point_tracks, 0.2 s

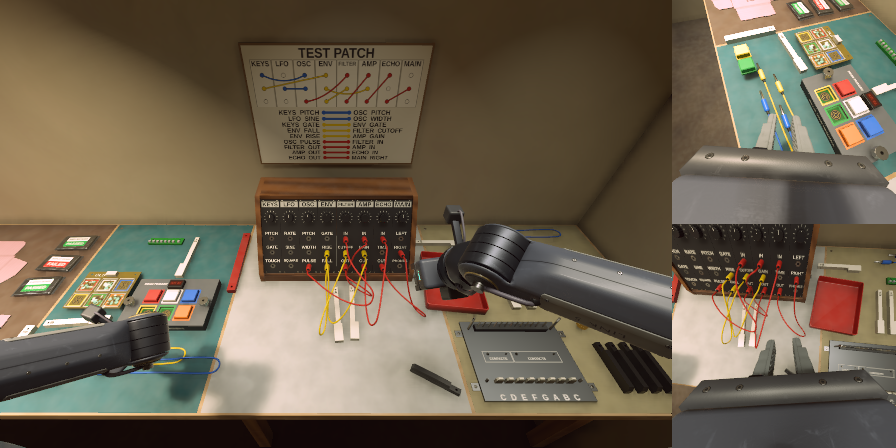R 181 107 598, -9 28 96, 98 -12 13, 24. L -459 263 650, -65 34 68, 42 -59 69, 21. Base. Head 0 42. Camera 746, 0 -74 -67
0: (454.6, 268.6, 0.483)
1: (415.6, 278.3, 0.595)
2: (436.6, 275.2, 0.601)
10: (132.7, 341.4, 0.568)
11: (130.6, 337.1, 0.664)
12: (113.2, 353.7, 0.636)
base: (0.000, 0.000, 0.000)
head: (-0.002, 0.733)

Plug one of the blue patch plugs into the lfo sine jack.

0: (454.7, 268.7, 0.483)
1: (415.7, 278.4, 0.595)
2: (436.7, 275.3, 0.601)
10: (138.8, 342.5, 0.582)
11: (127.9, 340.9, 0.668)
12: (113.0, 358.7, 0.639)
head: (-0.004, 0.733)
